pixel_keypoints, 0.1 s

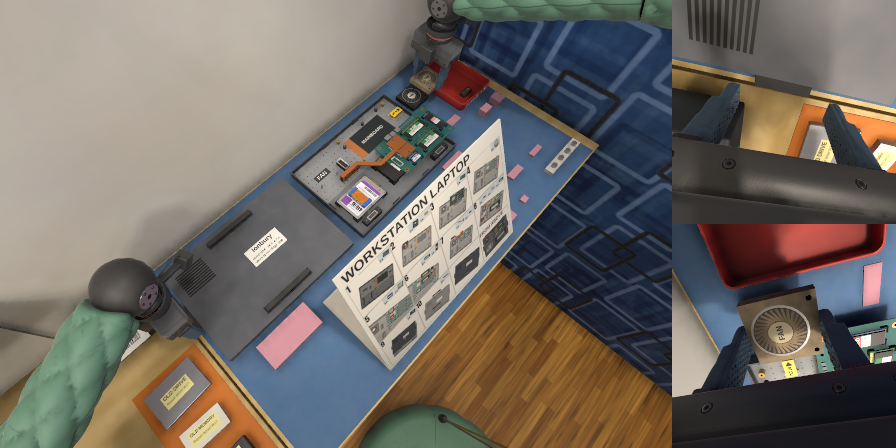R 238 -379 961, 1 43 90, 71 63 -32, 63. L -301 181 726, 2 42 91, 71 63 -31, 80. Base. Camera 793, -2 -42 -90

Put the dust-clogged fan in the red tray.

R617203517594254513615276518 L317615499361664500332610500
